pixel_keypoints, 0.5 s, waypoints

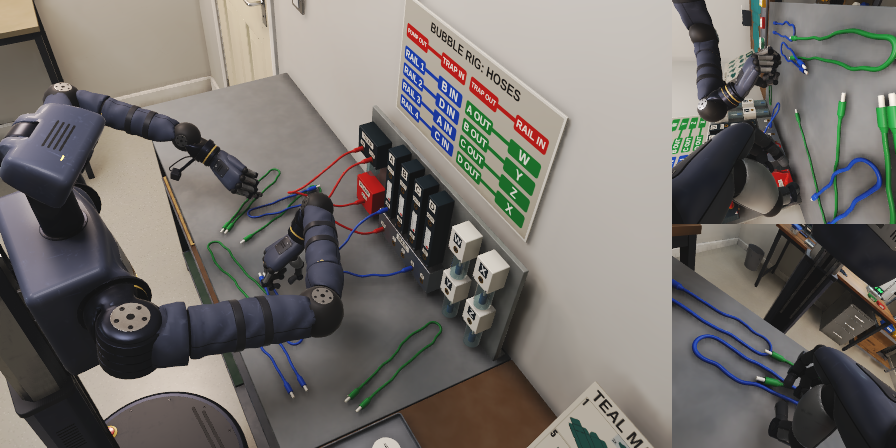R -125 149 1426, 3 74 67, -91 30 -29, 9, tips 17 30 107, 18 65 108, 6 43 75, -10 40 66, -21 39 60. L -214 -91 1561, 66 26 70, -43 -64 64, 12, tips 15 -28 124, 15 -66 125, 7 -44 74, -10 -40 66, -21 -39 59. Base. Camera 1157, 0 -71 -71

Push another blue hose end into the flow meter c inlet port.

R456583454466628461451636459t500500500i500500500m500500500r500500500l500500500 L383426500417443498420451502t500500500i500500500m500500499r500500500l500500500 B500500500
